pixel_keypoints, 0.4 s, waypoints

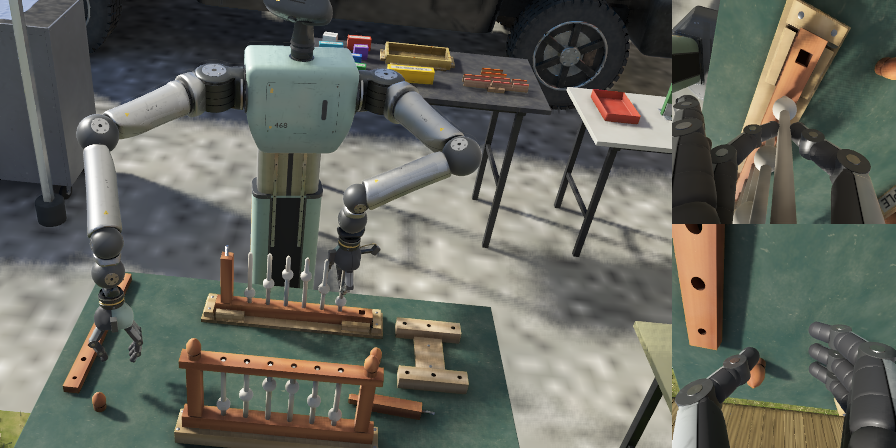R -547 325 1783, -3 90 43, 95 -11 29, 49, tips 0 -34 145, 23 33 147, 0 33 147, -23 33 147. L 18 176 1988, -11 81 57, 28 58 -77, 7, tips 0 14 144, 23 -86 142, 0 -11 146, -23 -82 144. Base. Camera 2199, 9 -81 -57

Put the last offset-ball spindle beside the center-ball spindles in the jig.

R278631500267695499298687500t500500500i500500500m500500500r500500500 L510541500508597499504585502t500502500i500500500m500499500r500500500 B500500500
